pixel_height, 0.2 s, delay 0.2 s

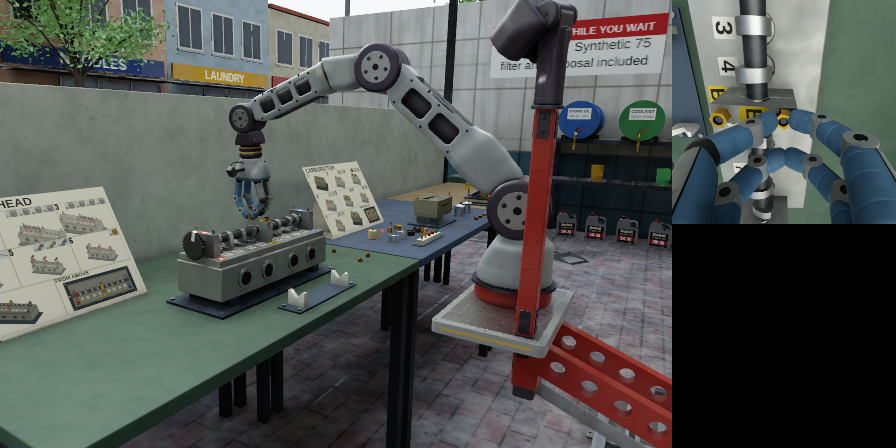R -216 244 1333, 4 100 6, -87 0 49, 7, tips 18 -12 146, 18 11 146, -18 5 145, -18 -4 145. Base. Camera 441, 0 20 98, 100 -2 0

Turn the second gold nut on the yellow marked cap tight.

R254211197500500500505t500497500i500503500m500503500r500497500 B500500500
